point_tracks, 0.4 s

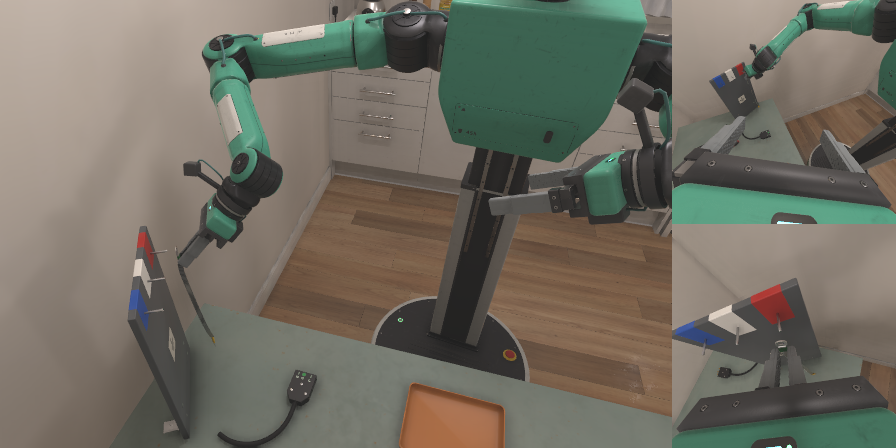R -278 62 843, -66 73 19, -22 -43 88, 11. L 239 -40 585, -68 7 73, 68 -31 66, 110. Camera 924, 0 -76 -65
0: (225.2, 208.8, 0.820)
1: (184.8, 260.4, 0.829)
2: (185.9, 252.0, 0.856)
10: (627.3, 178.5, 0.497)
11: (539.5, 179.2, 0.628)
12: (497.9, 206.0, 0.542)

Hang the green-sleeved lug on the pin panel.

0: (219.3, 209.7, 0.819)
1: (179.1, 259.8, 0.832)
2: (180.0, 254.5, 0.850)
10: (627.4, 178.5, 0.497)
11: (539.5, 179.2, 0.628)
12: (497.9, 205.9, 0.542)
